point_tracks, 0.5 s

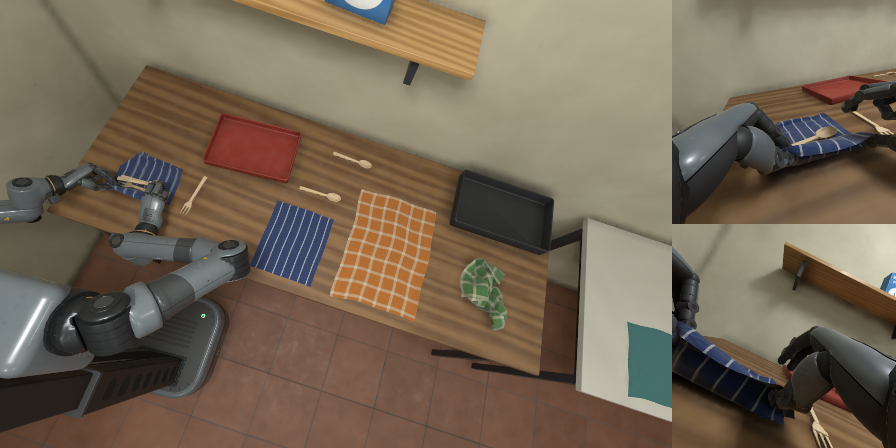R -600 -104 1126, -10 -52 85, 31 -83 -46, 42, tips 17 18 124, 26 76 125, 6 76 125, -13 40 67. L -750 -134 1120, 47 27 84, -29 95 -15, 0, tips 17 -37 125, 24 -50 125, 6 -48 125, -14 -43 57. Base. Camera 1146, 11 -33 -94
0: (143.2, 209.1, 1.024)
1: (156.5, 199.9, 1.140)
2: (157.7, 184.0, 1.111)
3: (0.017, 0.018, 0.124)
4: (0.026, 0.076, 0.125)
5: (0.006, 0.076, 0.125)
6: (-0.013, 0.040, 0.067)
10: (70.6, 168.5, 1.019)
11: (110.1, 186.0, 1.118)
12: (112.4, 180.4, 1.121)
13: (0.017, -0.037, 0.125)
14: (0.024, -0.050, 0.125)
15: (0.006, -0.048, 0.125)
16: (-0.014, -0.043, 0.057)
base: (0.000, 0.000, 0.000)

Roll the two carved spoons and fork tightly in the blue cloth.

0: (144.1, 208.3, 1.022)
1: (156.2, 199.1, 1.136)
2: (157.6, 187.9, 1.119)
3: (0.017, 0.026, 0.124)
4: (0.025, 0.063, 0.125)
5: (0.006, 0.067, 0.125)
6: (-0.013, 0.041, 0.067)
13: (0.019, -0.057, 0.118)
14: (0.023, -0.040, 0.121)
15: (0.006, -0.039, 0.120)
